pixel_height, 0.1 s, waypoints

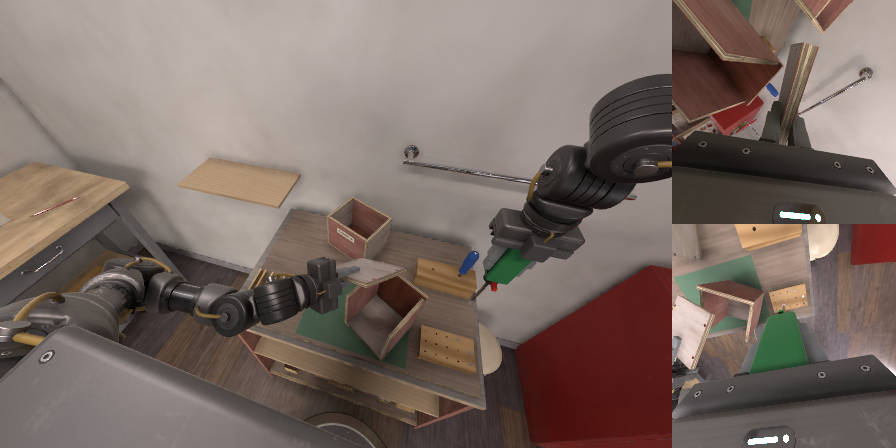R 323 401 269, 0 100 1, 96 1 -29, 42. L 44 524 328, 77 37 52, -6 -77 64, 11. Base. Camera 805, 0 73 69, 100 0 0

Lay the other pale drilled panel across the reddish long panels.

R503264406500499500490 L361284261538499501489 B499500501
